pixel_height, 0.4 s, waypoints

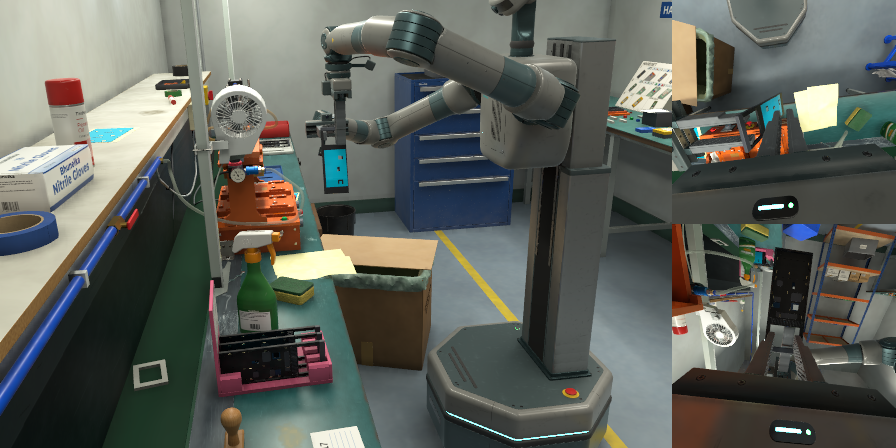R -20 331 1697, 13 -4 -99, 99 -1 13, 35. L 1 330 1624, 0 100 0, 14 0 -99, 11. Base. Camera 632, -1 33 94, 100 3 0

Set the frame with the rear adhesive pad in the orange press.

R337134297513489517507 L345154281500432500499
